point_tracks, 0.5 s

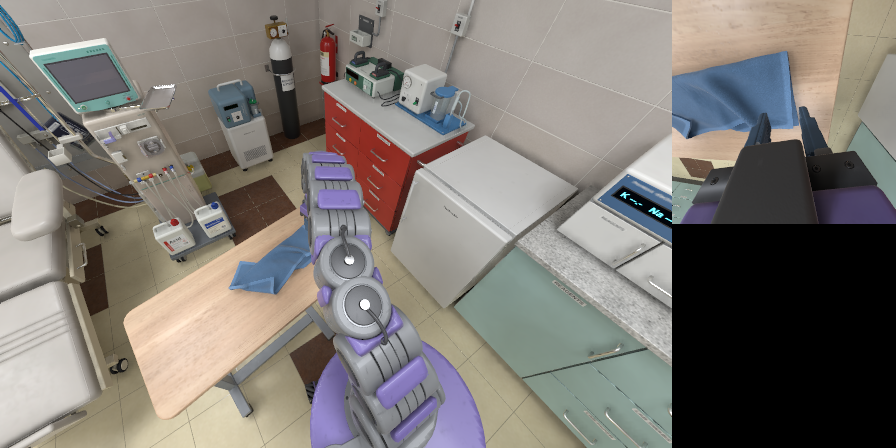R -91 5 1022, -9 67 74, 66 -51 55, 42. Base. Head -22 52. Camera 1750, 0 -61 -79
0: (313.0, 202.2, 0.934)
1: (306.5, 228.4, 1.005)
2: (317.7, 220.4, 1.039)
base: (0.000, 0.000, 0.000)
head: (-0.386, 0.911)

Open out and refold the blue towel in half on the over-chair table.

0: (314.7, 212.7, 0.991)
1: (308.1, 236.5, 1.063)
2: (319.1, 229.0, 1.096)
